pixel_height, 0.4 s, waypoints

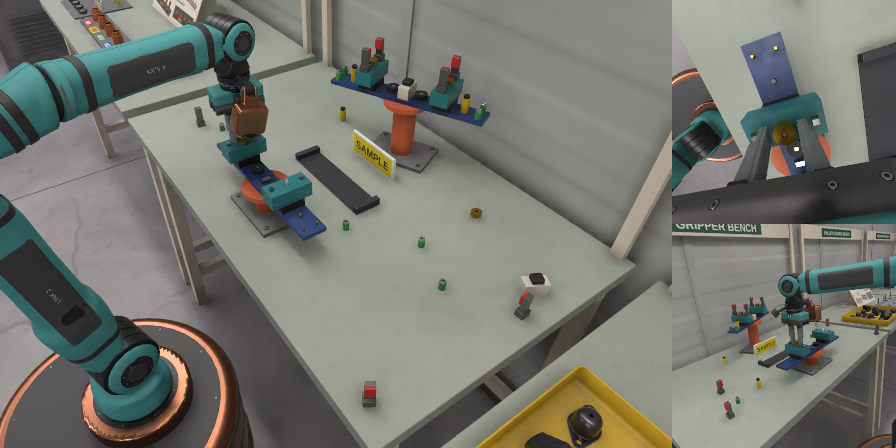R -217 633 1001, -1 100 0, 87 1 50, 32. Base. Camera 787, 0 67 74, 100 0 0

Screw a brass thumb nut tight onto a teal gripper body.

R241133155501379500500 B500500500
